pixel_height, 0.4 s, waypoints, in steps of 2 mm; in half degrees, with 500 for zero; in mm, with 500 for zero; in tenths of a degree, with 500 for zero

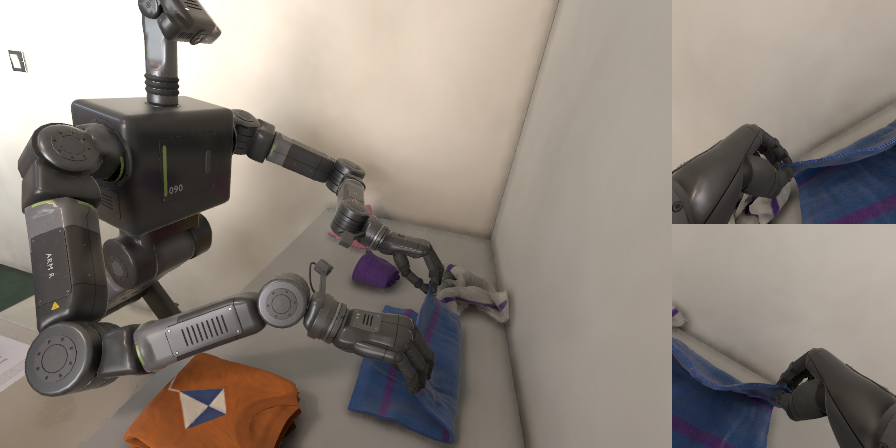R 153 407 414, 57 82 -3, 79 -56 -25, 0, tips 17 45 122, 20 58 125, 4 55 124, -12 52 122, -28 53 109. L 230 408 647, 49 82 -31, -79 57 25, 0, tips 16 -44 122, 20 -58 125, 4 -54 124, -13 -51 122, -28 -53 109. Base. Camera 1304, 4 40 92, 100 -9 0

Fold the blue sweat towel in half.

R395376440499501498500t500514494i499487495m500497498r500500500l500500500 L415290441t501484493i500513495m501503499r500500500l500500500 B499500500
